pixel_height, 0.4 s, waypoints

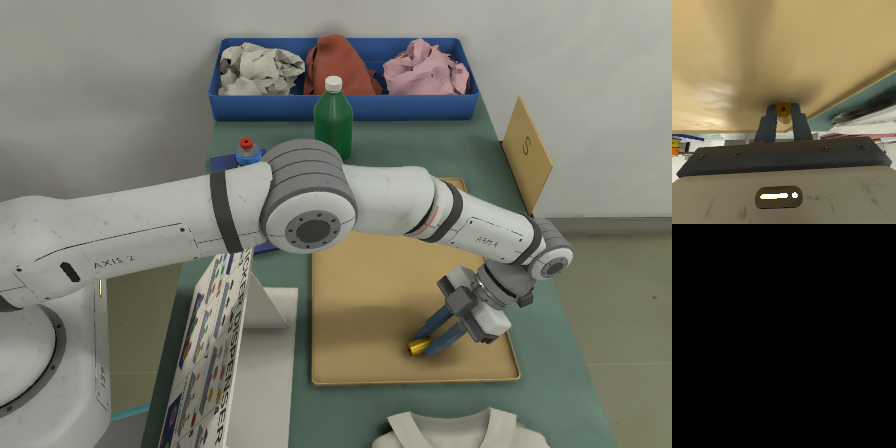R 155 701 374, -62 74 -25, 38 0 -93, 19. Base. Camera 720, 1 75 66, 100 -1 0

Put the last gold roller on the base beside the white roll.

R420314063503503492496 B500500500
